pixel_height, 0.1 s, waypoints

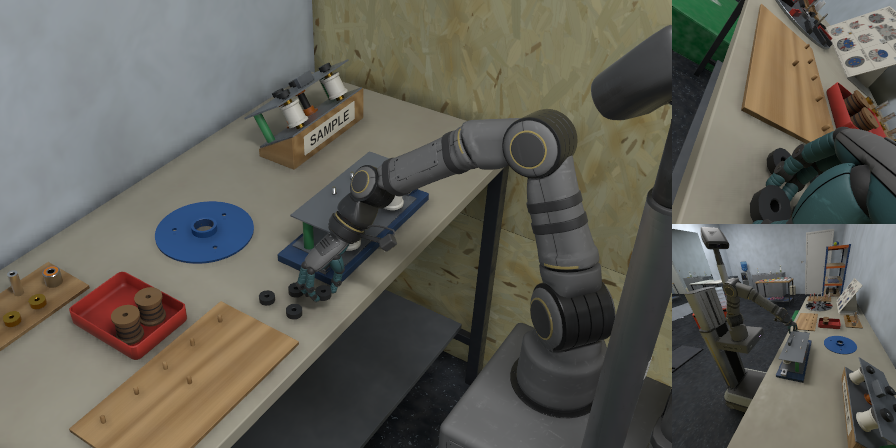R -43 979 1081, -1 100 0, -91 0 -42, 23, tips 13 19 104, 20 55 105, 6 56 105. Base. Camera 1012, -1 61 79, 100 2 0

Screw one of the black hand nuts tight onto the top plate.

R322288039500500500485t501514496i499492498m500493498 B500500500
